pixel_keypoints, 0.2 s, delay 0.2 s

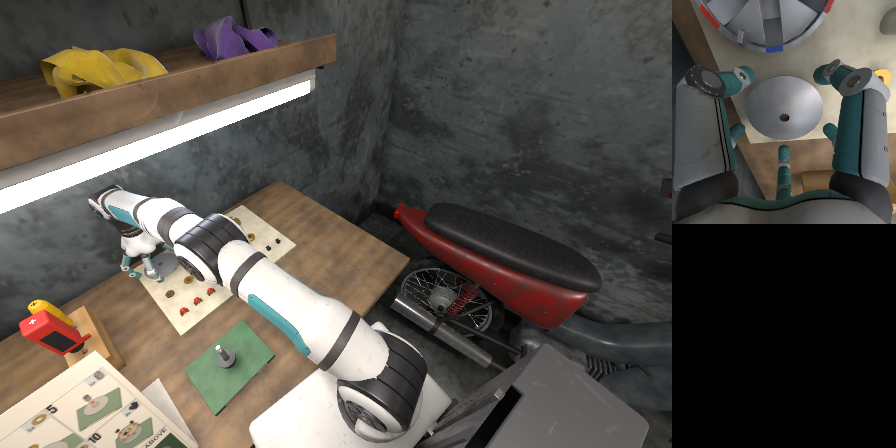R -556 122 847, 0 70 71, -20 70 -69, 111, tips 0 -64 146, 61 -20 147, 38 52 147, -37 52 147, -60 -20 147. Base. Camera 730, 0 -70 -71

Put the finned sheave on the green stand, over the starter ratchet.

R306523512340534514311588508t500500500i499501500m500500500r500500500l501500500
